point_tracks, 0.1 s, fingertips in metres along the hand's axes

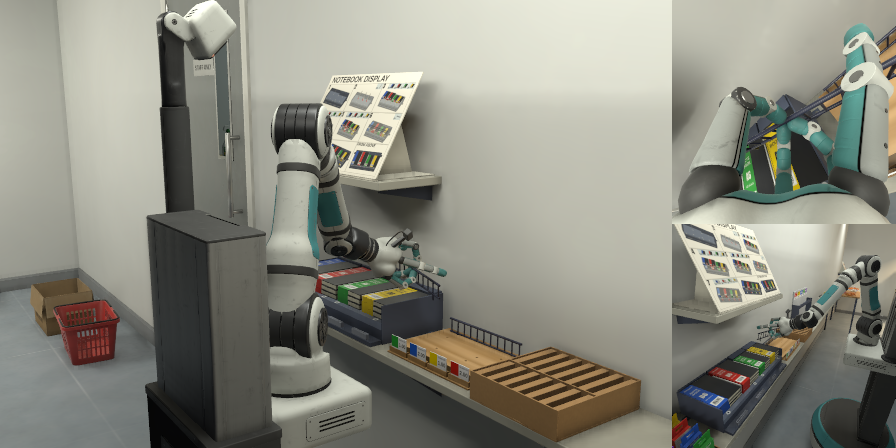R 202 115 1787, 78 33 53, -45 89 11, 6, tips 0 -9 131, 93 -30 144, 7 9 132, -7 10 132, -89 -29 145. Base. Camera 637, -2 -98 -19
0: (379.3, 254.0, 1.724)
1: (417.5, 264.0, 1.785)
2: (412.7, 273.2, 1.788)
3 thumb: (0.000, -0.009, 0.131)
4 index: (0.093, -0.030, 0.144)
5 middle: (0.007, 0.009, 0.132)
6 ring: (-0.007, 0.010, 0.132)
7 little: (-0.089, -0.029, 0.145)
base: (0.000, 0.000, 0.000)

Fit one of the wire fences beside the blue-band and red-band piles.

0: (364.7, 250.3, 1.752)
1: (402.0, 261.4, 1.814)
2: (398.6, 268.4, 1.816)
3 thumb: (0.000, -0.007, 0.130)
4 index: (0.091, -0.029, 0.145)
5 middle: (0.005, 0.007, 0.130)
6 ring: (-0.004, 0.007, 0.129)
7 little: (-0.090, -0.029, 0.145)
